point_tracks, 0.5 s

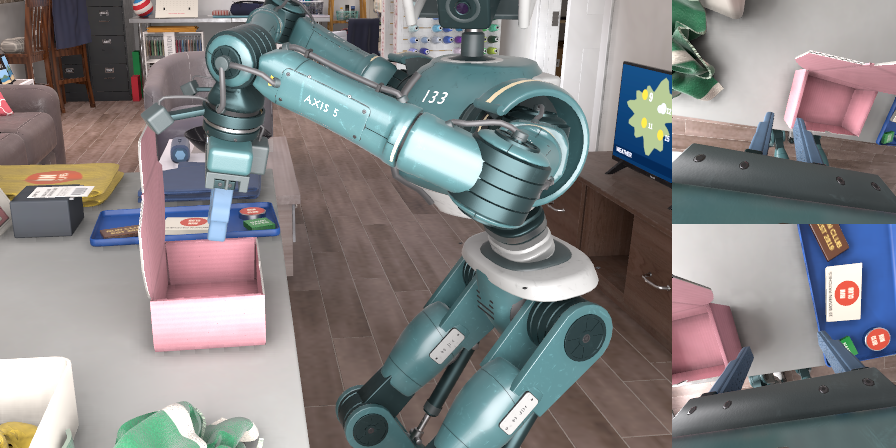R -203 -89 1324, -25 93 27, -15 -31 94, 90. L -143 -2 902, -20 86 48, -14 -51 85, 28. Base. Camera 485, 0 -95 -32
0: (234.6, 107.1, 1.292)
1: (220.5, 181.0, 1.273)
2: (220.0, 165.5, 1.376)
10: (229.7, 130.4, 0.844)
11: (216.0, 211.6, 0.922)
12: (216.4, 231.9, 0.881)
base: (0.000, 0.000, 0.000)

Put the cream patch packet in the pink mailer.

0: (203.6, 120.1, 1.370)
1: (193.0, 191.4, 1.349)
2: (199.9, 174.8, 1.462)
10: (229.6, 130.5, 0.845)
11: (216.0, 211.7, 0.922)
12: (216.3, 232.0, 0.881)
